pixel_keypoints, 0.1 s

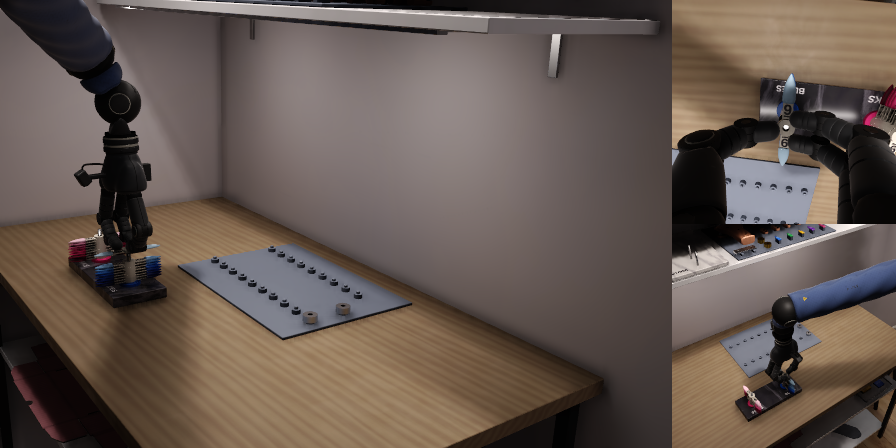R -372 47 1348, 0 97 24, -62 -19 76, 9, tips 0 -17 158, 15 15 160, -15 15 160. Base. Camera 534, 3 -96 -29

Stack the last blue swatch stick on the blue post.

R289443501296542504291539498t500505497i500495498m500495498 B500500500
